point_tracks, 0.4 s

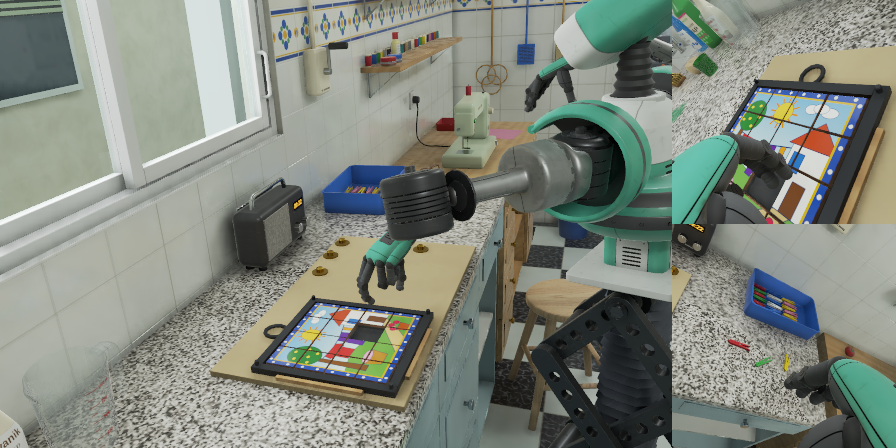R 529 -284 1480, 8 93 36, -73 -19 66, 96, tips 15 -12 123, 21 106 124, 4 106 125, -13 107 122, -28 104 102. L 97 135 1215, 8 93 35, 83 -26 50, 64, tips 15 -7 125, 24 -86 126, 7 -86 125, -10 -40 66, -21 -39 60. Base. Camera 638, -8 -93 -36
0: (552.7, 57.2, 1.437)
1: (573.9, 109.0, 1.442)
2: (528.2, 106.0, 1.518)
3: (0.015, -0.012, 0.123)
4: (0.021, 0.106, 0.124)
5: (0.004, 0.106, 0.125)
6: (-0.013, 0.107, 0.122)
7: (-0.028, 0.104, 0.102)
10: (379.8, 234.6, 1.173)
11: (399.2, 283.3, 1.236)
12: (366.5, 296.4, 1.195)
13: (0.015, -0.007, 0.125)
14: (0.024, -0.086, 0.126)
15: (0.007, -0.086, 0.125)
16: (-0.010, -0.040, 0.066)
17: (-0.021, -0.039, 0.060)
base: (0.000, 0.000, 0.000)

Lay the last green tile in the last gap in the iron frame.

0: (552.7, 57.2, 1.437)
1: (573.9, 109.0, 1.443)
2: (528.2, 106.0, 1.519)
10: (384.7, 213.0, 1.285)
11: (405.5, 260.8, 1.336)
12: (369.3, 267.5, 1.319)
16: (-0.010, -0.040, 0.065)
17: (-0.022, -0.039, 0.059)
base: (0.000, 0.000, -0.001)
